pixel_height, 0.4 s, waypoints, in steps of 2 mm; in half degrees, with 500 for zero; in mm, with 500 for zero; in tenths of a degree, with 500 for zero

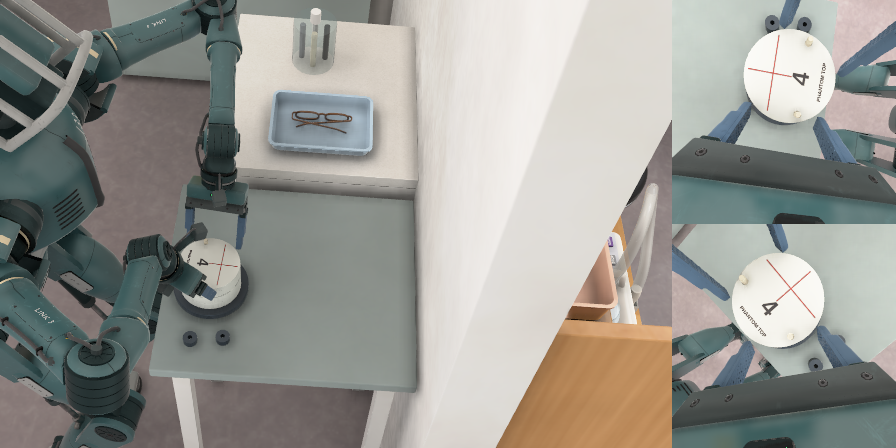R -182 1434 917, 24 91 34, 84 -1 -55, 88. L -143 1434 1020, -6 91 -42, -99 0 14, 88. Base. Camera 2347, 5 80 60, 100 -7 0

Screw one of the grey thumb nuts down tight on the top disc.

R193286461485466494460 L222217467509491502492 B500500500
